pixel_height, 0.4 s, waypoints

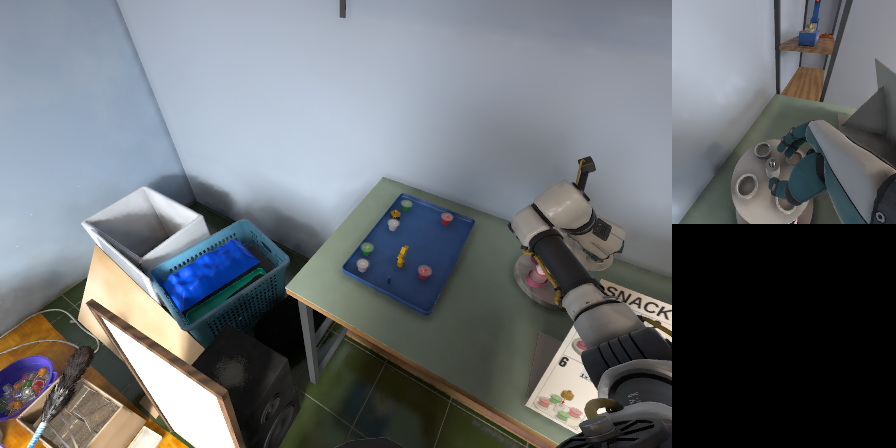R 578 546 505, 31 82 47, 85 -1 -53, 38, tips 15 20 124, 24 74 126, 6 73 126, -10 41 65, -21 39 59. Base. Head -20 43. Camera 731, 0 70 71, 100 0 0

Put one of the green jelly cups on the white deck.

R588237194500500500501t500499500i500500500m500501499r500499500l500500500 B500500500
